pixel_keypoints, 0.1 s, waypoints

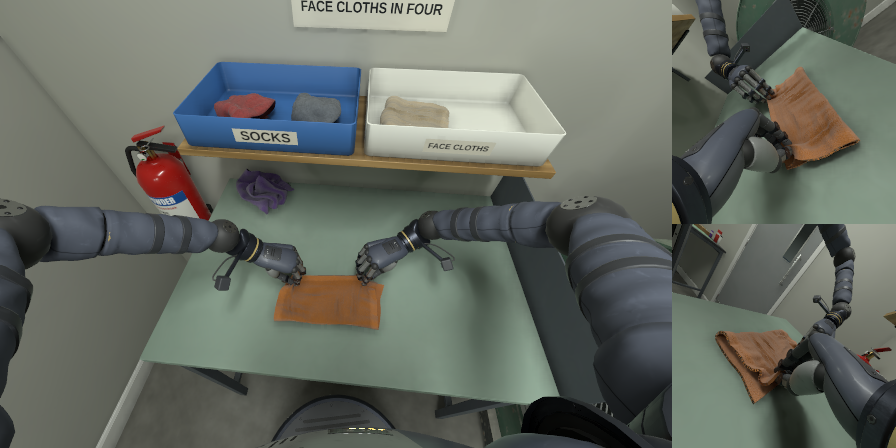R 78 147 722, -44 70 57, -80 -2 -60, 0, tips 13 40 125, 21 51 126, 4 50 127, -13 47 121, -28 49 110. L -117 151 721, 14 62 77, -99 7 13, 0, tips 16 -45 122, 20 -58 126, 3 -53 124, -12 -49 122, -27 -51 109. Base. Head -6 52. Camera 1488, 0 -62 -78

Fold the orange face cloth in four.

R553539504532582504527583504t507539478i498480491m501486491r500500500l500501500 L443549503450584504461583503t503472484i500523490m501508496l499498500 B500500500 E499500
